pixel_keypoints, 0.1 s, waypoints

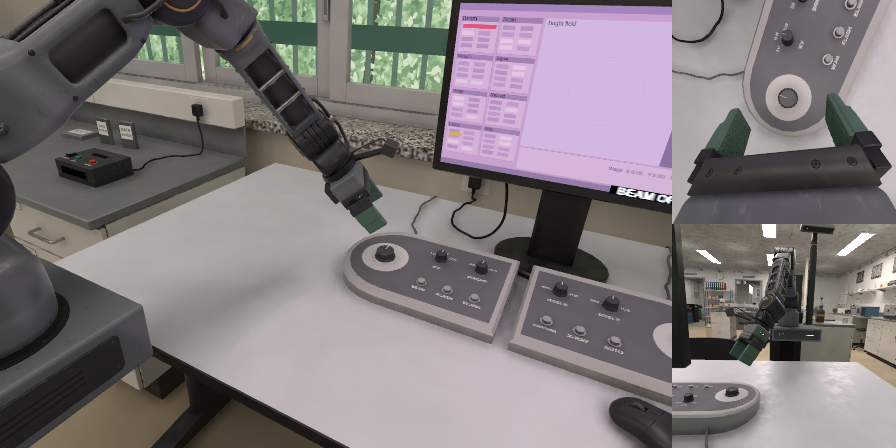R 72 -29 856, 60 68 43, -1 54 -84, 94. Camera 505, 2 -89 -45

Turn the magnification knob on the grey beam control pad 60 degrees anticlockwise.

R493383480529434481533477479
